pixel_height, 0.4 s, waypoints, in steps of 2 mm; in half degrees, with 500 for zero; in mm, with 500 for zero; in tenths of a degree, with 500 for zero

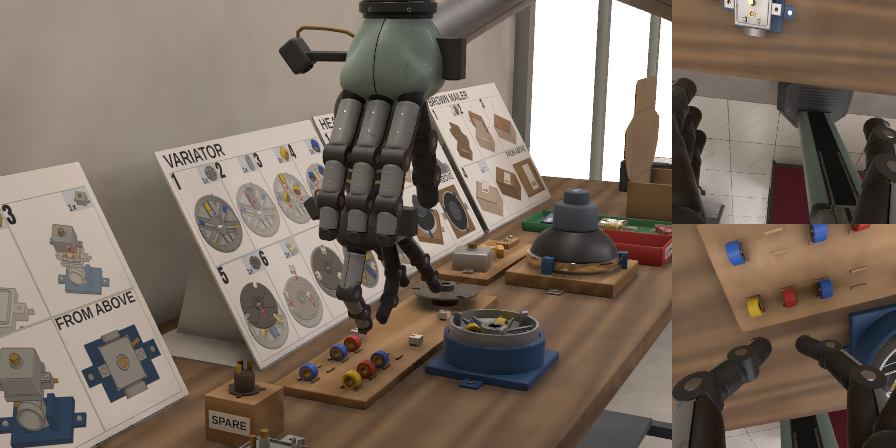R 45 352 1168, 4 100 4, 58 -6 81, 19, tips 0 -19 145, 23 101 131, 0 17 146, -23 101 131. L 48 157 820, 0 100 0, 42 0 91, 126, tips 0 76 145, 23 -74 147, 0 -74 147, -23 -74 147. Base. Camera 1309, 0 21 98, 100 0 0

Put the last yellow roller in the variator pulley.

R351343463501482500501t500500500i500501499m500500500r500501499 L394204576 B500500500
